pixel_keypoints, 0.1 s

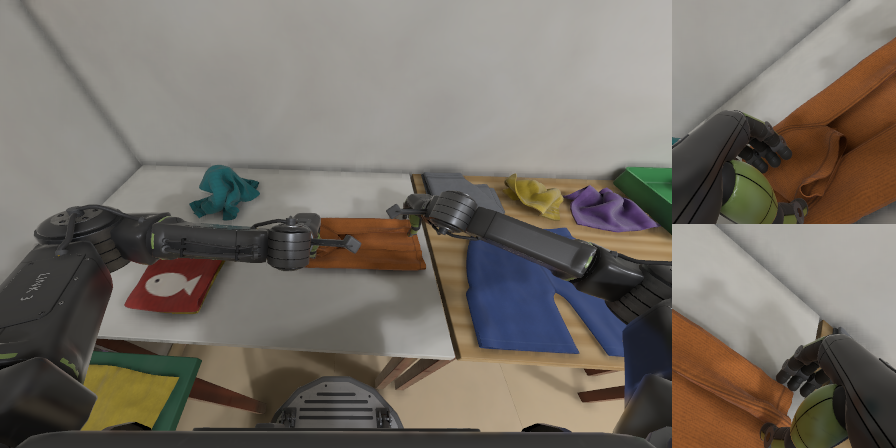R 204 0 653, 1 56 83, 2 -83 56, 42, tips 15 18 124, 21 75 125, 4 76 125, -12 76 122, -28 77 109. L -56 50 591, 1 53 85, -2 85 -53, 42, tips 15 -18 124, 21 -75 125, 4 -75 125, -12 -75 122, -28 -78 109. Base. Camera 1298, 0 -66 -75

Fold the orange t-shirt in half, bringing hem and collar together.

R584456499573511501571487495t500500500i500500500m500500500r500500499l500500500 L472489499476547494478511502t500500501i501500500r500500500l501500500 B500500500
